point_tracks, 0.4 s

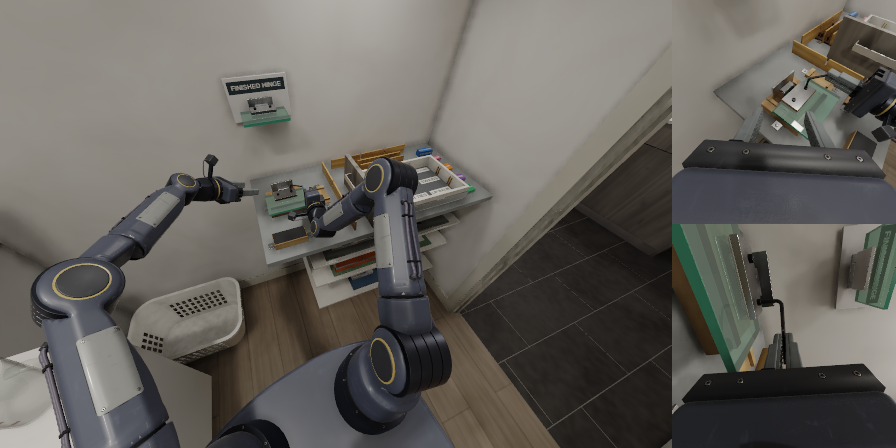R -121 -142 878, -36 -69 63, 1 -68 -73, 4. L -309 -125 789, 45 -16 88, 84 40 -36, 60. Base. Head -29 48. Camera 654, 0 -67 -74
0: (313.4, 206.4, 0.803)
1: (304.5, 189.3, 0.887)
2: (303.9, 184.3, 0.869)
10: (216.0, 188.1, 0.684)
11: (255.3, 191.4, 0.775)
12: (239.5, 183.6, 0.804)
base: (0.000, 0.000, 0.000)
head: (-0.510, 0.835)

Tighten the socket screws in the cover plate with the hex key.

0: (306.1, 209.7, 0.792)
1: (303.0, 190.8, 0.879)
2: (302.5, 186.7, 0.864)
10: (215.9, 188.1, 0.684)
11: (255.3, 191.3, 0.775)
12: (239.5, 183.6, 0.803)
